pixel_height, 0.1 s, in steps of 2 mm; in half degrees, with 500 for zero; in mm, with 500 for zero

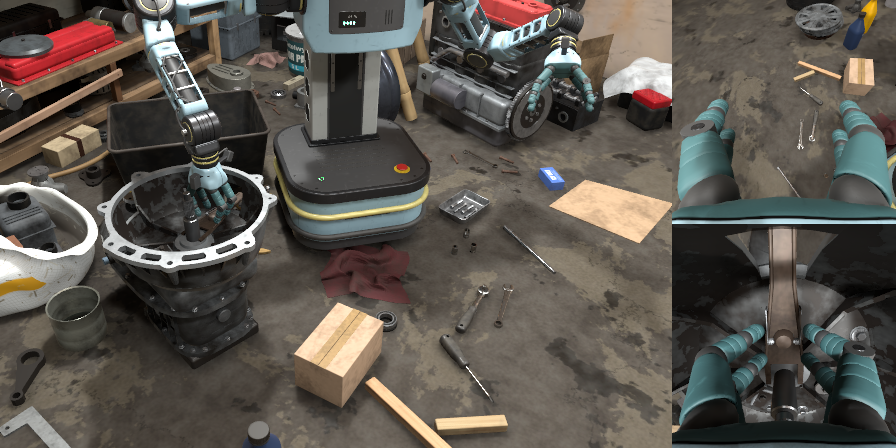R -281 848 1194, 0 100 0, 88 0 -48, 39, tips 19 -28 131, 19 27 131, -19 28 131, -19 -28 131. L 542 626 1343, -14 61 -78, -95 14 28, 112, tips 19 66 131, 19 -66 131, -19 -66 131, -19 66 131. Camera 1186, 1 59 80, 100 -2 0

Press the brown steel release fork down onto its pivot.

R211210169500500500508t500496500i500505500m500504500r500495500 L559102280500500500500
